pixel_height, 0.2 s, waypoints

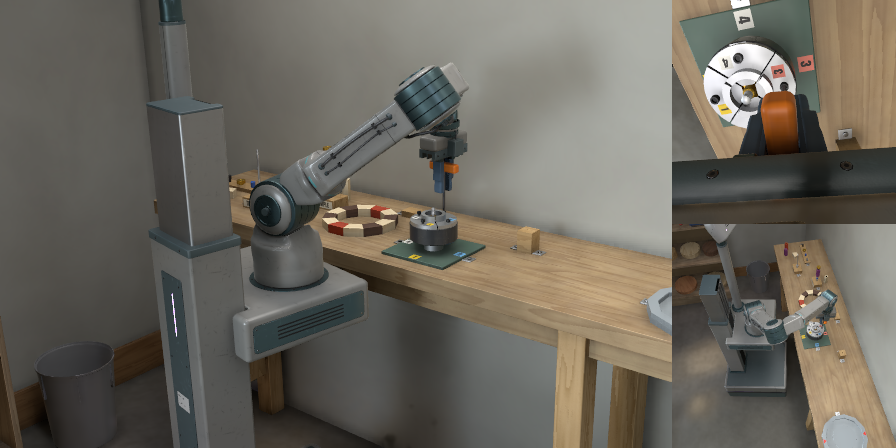R 220 577 1938, -1 100 0, 73 1 68, 17. Base. Camera 720, -1 32 95, 100 4 0

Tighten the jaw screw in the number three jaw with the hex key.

R443186143499555500483
